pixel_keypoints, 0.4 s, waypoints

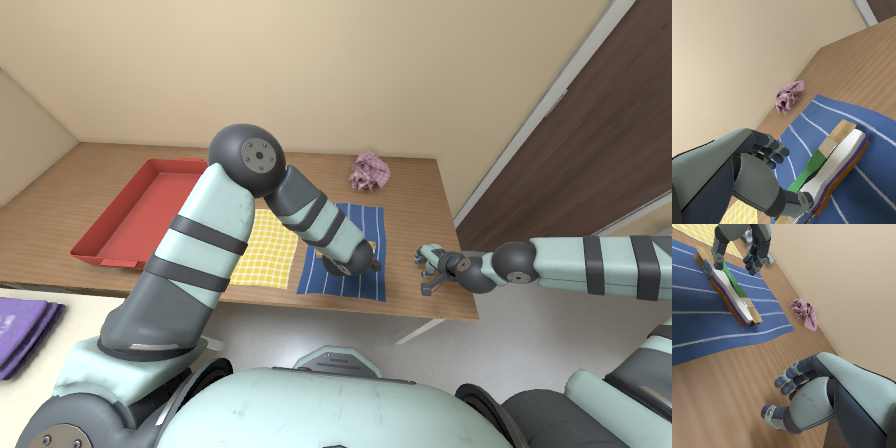R 239 120 626, 0 57 82, -17 -81 56, 24, tips 13 21 105, 17 58 106, 3 58 105, -11 58 102. L 27 55 659, 2 41 91, -5 91 -40, 50, tips 13 -8 105, 17 -71 105, 3 -71 105, -11 -72 103. Base. Head 5 55. Camera 641, 0 -57 -82

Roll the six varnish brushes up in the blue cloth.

R590538494577578498573560491t500499500i500500500m500500500r500500500 L492509484494548487495522480t500489500i500510500m500507500r500514500 B500500500
